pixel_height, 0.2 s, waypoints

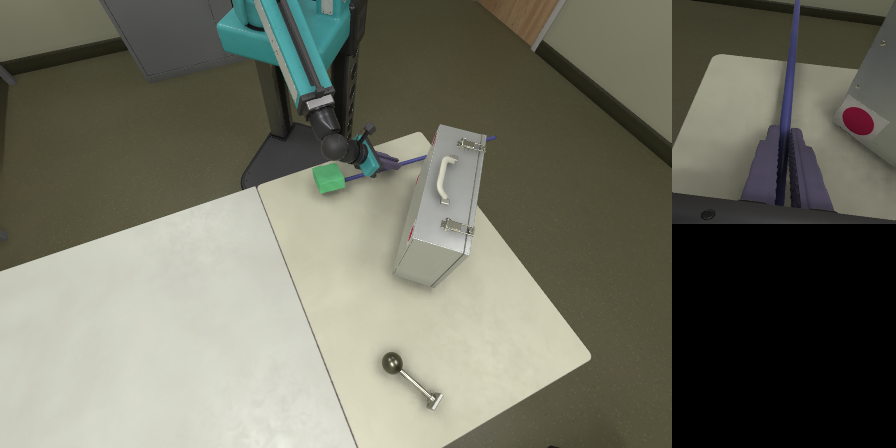R 212 796 652, 76 59 27, 34 0 -94, 11. Camera 825, 2 88 47, 100 -2 0

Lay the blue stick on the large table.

R399159061500501500489
